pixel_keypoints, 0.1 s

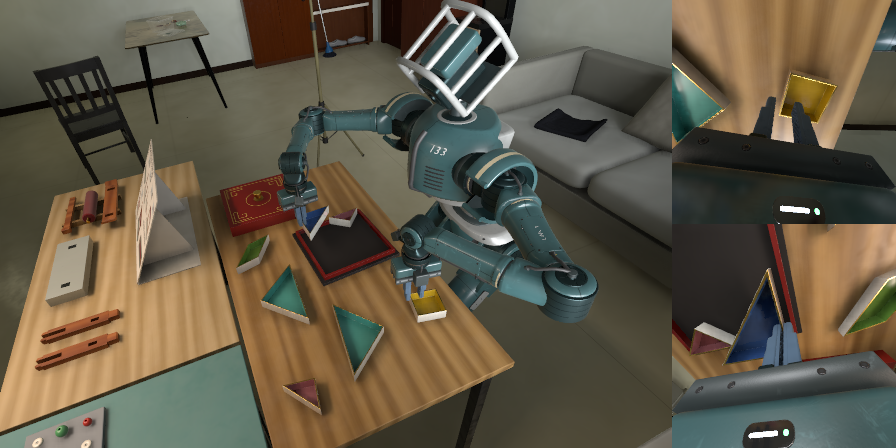R -107 -9 1239, 8 78 63, -91 32 -27, 2. L 197 176 1003, 8 76 64, 98 -19 9, 24. Base. Camera 858, -8 -77 -63

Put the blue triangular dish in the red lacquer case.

R460449501466496500463497502 L578552500 B500500500
